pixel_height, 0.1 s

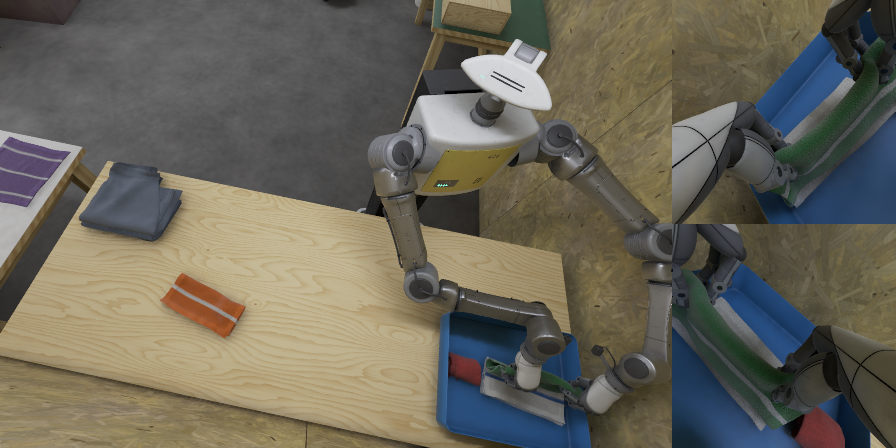R 631 1043 -6, 3 99 12, -5 12 -99, 1, tips 17 39 135, 27 55 136, 7 58 137, -12 51 131. L 796 1043 -57, 4 99 11, 52 -11 85, 3, tips 16 -36 135, 26 -54 136, 7 -57 137, -11 -52 132. Base. Camera 1150, 7 90 42, 100 -8 0

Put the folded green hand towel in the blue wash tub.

R508372092503501499499t507548473i491472485m498481490 L563390092503500499497t507451473i491526485m498520490r500501499 B500500500
